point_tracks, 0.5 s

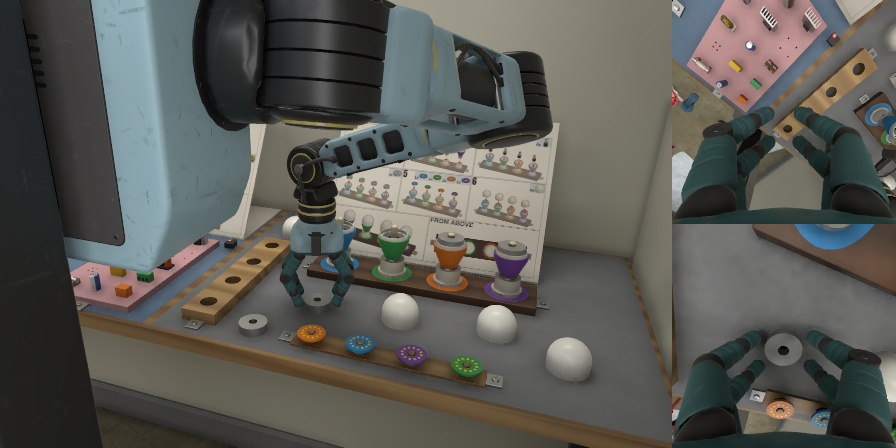R -30 114 900, 0 93 37, 100 0 1, 46, tips 19 -31 131, 19 31 131, -19 31 131, -19 -31 131. L -263 -82 905, -1 92 38, 91 -15 39, 19, tips 19 18 131, 19 -18 131, -19 -18 131, -19 18 131. Base. Camera 469, 1 -93 -38
0: (316.0, 224.5, 0.856)
1: (296.6, 292.2, 0.900)
2: (336.7, 292.2, 0.900)
3: (0.019, -0.031, 0.131)
4: (0.019, 0.031, 0.131)
5: (-0.019, 0.031, 0.131)
6: (-0.019, -0.031, 0.131)
10: (168.3, 100.4, 0.859)
11: (188.1, 172.3, 0.912)
12: (163.7, 175.0, 0.897)
13: (0.019, 0.018, 0.131)
14: (0.019, -0.018, 0.131)
15: (-0.019, -0.018, 0.131)
16: (-0.019, 0.018, 0.131)
base: (0.000, 0.000, 0.000)

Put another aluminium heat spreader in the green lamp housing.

0: (316.2, 229.1, 0.858)
1: (302.0, 296.2, 0.903)
2: (331.6, 296.2, 0.903)
3: (0.019, -0.019, 0.130)
4: (0.019, 0.020, 0.131)
5: (-0.019, 0.019, 0.131)
6: (-0.019, -0.019, 0.131)
10: (168.3, 100.4, 0.859)
11: (187.9, 172.3, 0.912)
12: (163.7, 175.1, 0.897)
15: (-0.019, -0.018, 0.130)
